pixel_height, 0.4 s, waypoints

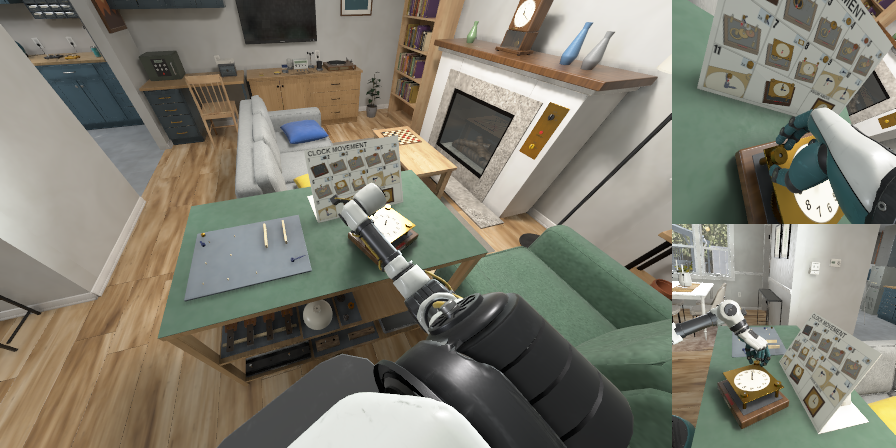R 93 598 590, 1 100 -1, 10 1 99, 29, tips 15 25 124, 24 69 125, 6 69 125, -10 42 64, -21 39 59. Base. Head -35 46. Camera 698, 0 72 69, 100 0 0

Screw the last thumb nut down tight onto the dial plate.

R360221100500406502499t500500500m500500500r500499502l500500500 B500500500
